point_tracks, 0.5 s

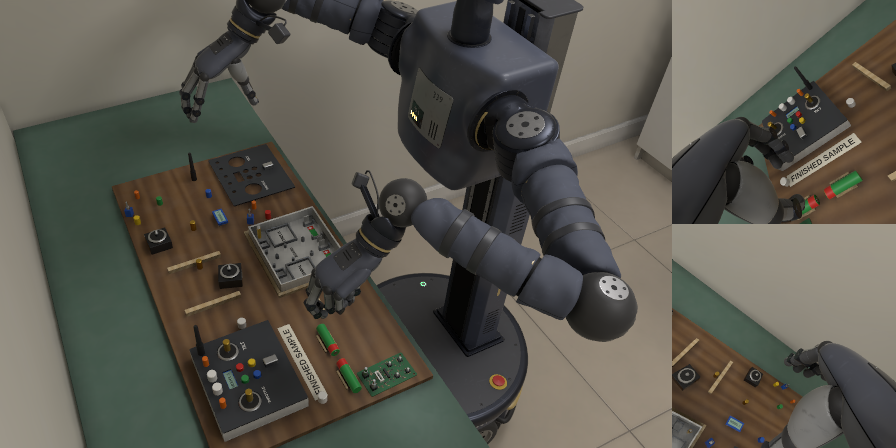R -207 -214 1217, -1 72 69, -90 30 -32, 96, tips 15 -12 123, 21 106 124, 4 106 125, -13 107 122, -28 104 102. L -1 130 1105, 0 72 70, 90 -30 32, 37, tips 15 -21 124, 24 -72 125, 6 -73 125, -10 -40 66, -22 -39 60. Base. Camera 1018, 1 -72 -69
0: (214.5, 47.0, 1.133)
1: (252.0, 98.6, 1.235)
2: (191.7, 114.0, 1.198)
3: (0.015, -0.012, 0.123)
4: (0.021, 0.106, 0.124)
5: (0.004, 0.106, 0.125)
6: (-0.013, 0.107, 0.122)
7: (-0.028, 0.104, 0.102)
10: (334.9, 251.6, 1.021)
11: (349.8, 295.5, 1.114)
12: (319.1, 307.1, 1.096)
13: (0.015, -0.021, 0.124)
14: (0.024, -0.072, 0.125)
15: (0.006, -0.073, 0.125)
16: (-0.010, -0.040, 0.066)
17: (-0.022, -0.039, 0.060)
base: (0.000, 0.000, 0.000)

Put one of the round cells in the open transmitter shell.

0: (214.4, 47.0, 1.134)
1: (251.9, 98.6, 1.236)
2: (191.6, 114.0, 1.198)
10: (326.5, 277.3, 1.095)
11: (339.9, 316.8, 1.187)
12: (313.2, 327.2, 1.170)
13: (0.014, -0.023, 0.124)
14: (0.024, -0.070, 0.125)
15: (0.007, -0.071, 0.125)
16: (-0.010, -0.040, 0.065)
17: (-0.022, -0.039, 0.059)
